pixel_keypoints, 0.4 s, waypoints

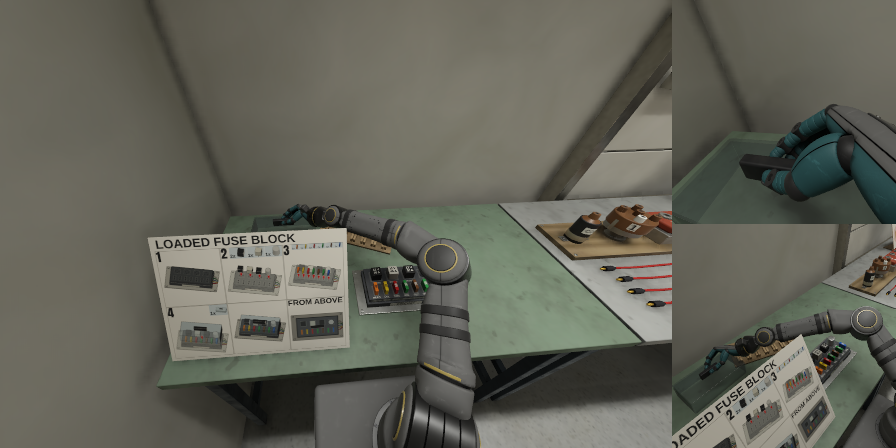R -176 -12 768, -86 45 25, -13 -65 75, 10, tips 13 28 104, 17 50 105, 3 50 105. Base. Camera 596, 0 -75 -66

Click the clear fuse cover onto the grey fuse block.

R520472391487501400486496392t501510497i500494498m500497499 B500500500
